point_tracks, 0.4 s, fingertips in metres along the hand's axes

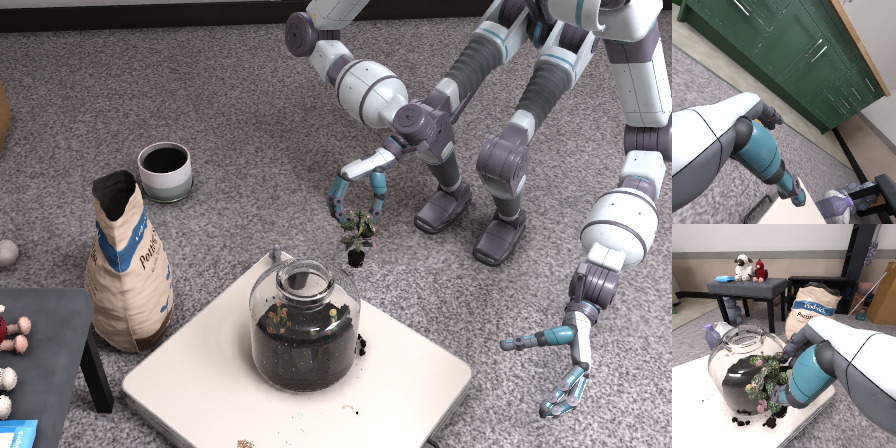R 45 -15 1679, -11 97 19, -98 -9 -15, 45, tips 22 24 153, 30 88 154, 6 90 155. L 366 288 1388, -91 41 -8, -37 -71 59, 119, tips 21 14 152, 30 -130 154, 6 -130 154. Camera 1526, 4 -71 -70
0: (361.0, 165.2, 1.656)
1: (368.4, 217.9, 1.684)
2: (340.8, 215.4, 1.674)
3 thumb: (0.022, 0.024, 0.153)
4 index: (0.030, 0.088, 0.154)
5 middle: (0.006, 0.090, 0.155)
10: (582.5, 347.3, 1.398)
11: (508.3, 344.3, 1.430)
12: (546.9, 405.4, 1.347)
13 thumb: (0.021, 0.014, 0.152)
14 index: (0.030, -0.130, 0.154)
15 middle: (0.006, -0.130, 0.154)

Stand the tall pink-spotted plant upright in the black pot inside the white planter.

0: (328.4, 148.9, 1.716)
1: (331.6, 200.0, 1.742)
2: (310.9, 197.3, 1.737)
3 thumb: (0.022, 0.030, 0.152)
4 index: (0.030, 0.087, 0.153)
5 middle: (0.006, 0.086, 0.154)
10: (582.4, 347.2, 1.398)
11: (508.2, 344.3, 1.430)
12: (546.9, 405.3, 1.347)
